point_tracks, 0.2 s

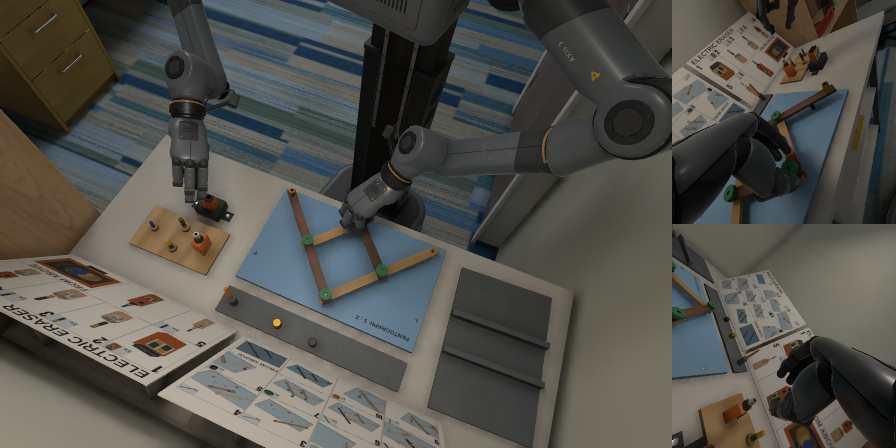R -278 -67 830, -21 80 56, 25 60 -76, 30, tips 17 23 123, 26 70 124, 6 70 124, -13 40 67. L 54 -18 930, -3 46 89, 86 -44 25, 29, tips 16 -24 123, 26 -69 125, 6 -69 124, -13 -40 67. Base. Camera 1696, 3 -47 -88
0: (196.0, 133.2, 0.762)
1: (194.9, 182.3, 0.849)
2: (194.8, 195.9, 0.811)
3: (0.017, 0.023, 0.123)
4: (0.026, 0.070, 0.124)
5: (0.006, 0.070, 0.124)
6: (-0.013, 0.040, 0.067)
10: (363.9, 185.8, 0.824)
11: (368.4, 210.1, 0.936)
12: (349.7, 219.7, 0.924)
13: (0.016, -0.024, 0.123)
14: (0.026, -0.069, 0.125)
15: (0.006, -0.069, 0.124)
16: (-0.013, -0.040, 0.067)
base: (0.000, 0.000, 0.000)

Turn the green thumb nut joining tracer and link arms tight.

0: (196.0, 133.4, 0.762)
1: (194.9, 182.5, 0.849)
2: (194.9, 196.2, 0.811)
5: (0.006, 0.071, 0.124)
10: (364.3, 185.4, 0.825)
11: (365.0, 206.9, 0.941)
12: (354.1, 223.1, 0.921)
14: (0.025, -0.070, 0.124)
